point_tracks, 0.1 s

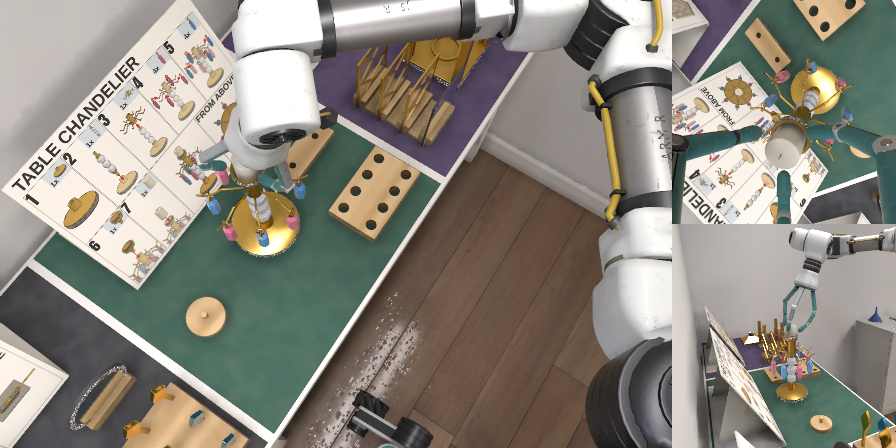R -128 -91 880, -24 10 96, -25 96 -16, 55, tips 0 -34 199, 29 17 199, -30 17 199. Base. Camera 1078, -1 -34 -94
0: (255.3, 140.2, 0.764)
1: (252.3, 134.8, 0.886)
2: (238.2, 184.0, 0.874)
3: (0.000, -0.034, 0.199)
4: (0.029, 0.017, 0.199)
5: (-0.030, 0.017, 0.199)
base: (0.000, 0.000, 0.000)

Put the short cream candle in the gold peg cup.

0: (256.3, 134.7, 0.746)
1: (253.1, 129.9, 0.868)
2: (238.6, 180.2, 0.856)
3: (0.000, -0.033, 0.199)
